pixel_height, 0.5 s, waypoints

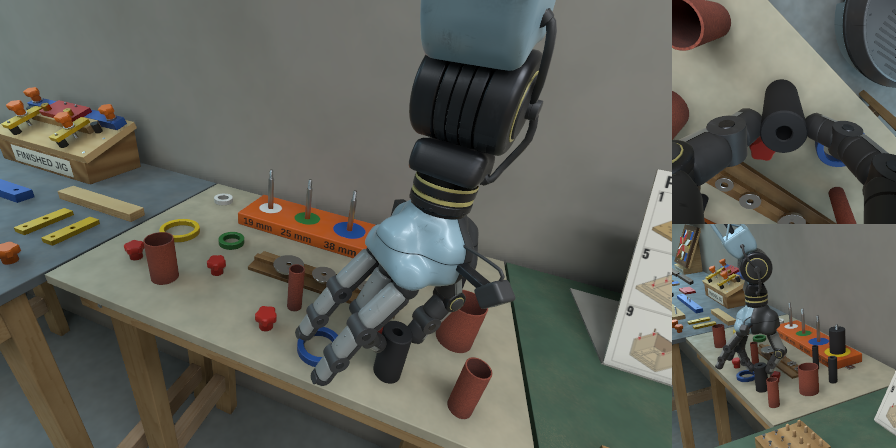R 113 309 293, -3 100 -2, -93 -3 -36, 30, tips 0 -28 175, 30 109 169, 0 25 177, -30 109 169. Camera 384, 6 49 87, 99 -12 0

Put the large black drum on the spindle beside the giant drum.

R399315097500500500485t500511497i500489506m500483494r500489506
